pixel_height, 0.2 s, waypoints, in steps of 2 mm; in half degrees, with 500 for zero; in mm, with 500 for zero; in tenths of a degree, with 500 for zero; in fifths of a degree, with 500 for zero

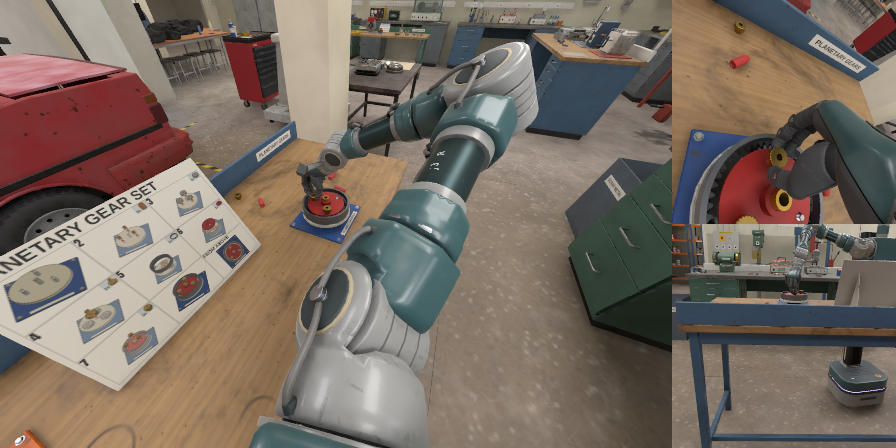R -73 466 589, 0 100 0, -65 0 76, 18, tips 15 29 124, 24 63 126, 6 62 124, -10 40 60, -21 39 54. Base. Head -78 46. Camera 1394, 0 72 70, 100 0 0

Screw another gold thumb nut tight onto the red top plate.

R313193464500526501485t502510497i499493498m500498499r500501497l500500499 B500500500 E500500
